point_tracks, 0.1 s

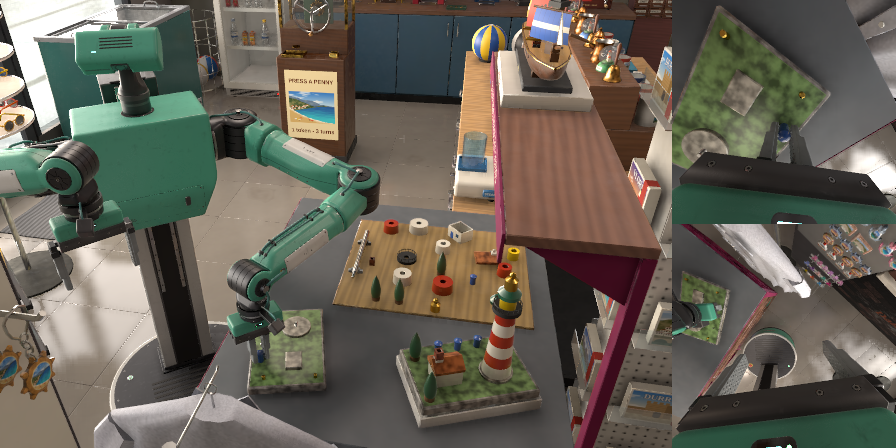R -428 84 1034, 3 85 53, -82 33 -48, 110. L -170 292 1262, 3 85 52, -88 27 -39, 16. Base. Camera 954, -2 -85 -53
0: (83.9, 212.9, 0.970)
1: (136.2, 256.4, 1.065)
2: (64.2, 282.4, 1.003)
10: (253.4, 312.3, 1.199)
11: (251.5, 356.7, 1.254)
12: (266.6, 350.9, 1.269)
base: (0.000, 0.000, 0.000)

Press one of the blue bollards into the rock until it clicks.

0: (84.3, 213.9, 0.969)
1: (136.5, 257.3, 1.064)
2: (64.4, 283.3, 1.002)
10: (254.2, 318.9, 1.207)
11: (255.8, 361.0, 1.267)
12: (264.2, 357.6, 1.275)
